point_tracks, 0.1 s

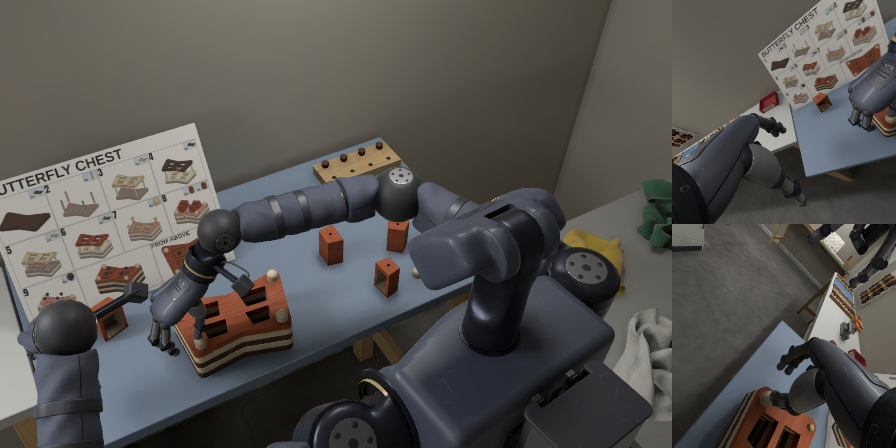R -262 201 1257, 1 70 71, -81 42 -41, 32, tips 15 23 125, 23 70 126, 6 71 125, -10 40 66, -22 39 60. L -382 200 1064, -1 71 71, 66 54 -53, 93, tips 15 8 124, 24 -98 126, 6 -101 126, -10 -40 66, -21 -39 59. Base. Camera 1147, 1 -71 -71
0: (172.7, 295.3, 1.172)
1: (197.5, 331.7, 1.268)
2: (170.6, 346.2, 1.247)
3: (0.015, 0.023, 0.125)
4: (0.023, 0.070, 0.126)
5: (0.006, 0.071, 0.125)
6: (-0.010, 0.040, 0.066)
7: (-0.022, 0.039, 0.060)
10: (53.9, 308.6, 0.979)
11: (93.9, 384.6, 1.034)
12: (57.9, 335.3, 1.094)
13: (0.015, 0.008, 0.124)
14: (0.024, -0.098, 0.126)
15: (0.006, -0.101, 0.126)
16: (-0.010, -0.040, 0.066)
17: (-0.021, -0.039, 0.059)
base: (0.000, 0.000, 0.000)

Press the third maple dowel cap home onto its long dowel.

0: (179.9, 280.6, 1.162)
1: (203.7, 319.6, 1.257)
2: (175.7, 332.7, 1.236)
3: (0.016, 0.023, 0.126)
4: (0.023, 0.071, 0.126)
7: (-0.021, 0.039, 0.059)
10: (71.0, 302.9, 0.993)
11: (105.3, 374.1, 1.053)
12: (77.2, 333.5, 1.103)
13: (0.015, -0.003, 0.124)
14: (0.024, -0.087, 0.125)
15: (0.006, -0.090, 0.126)
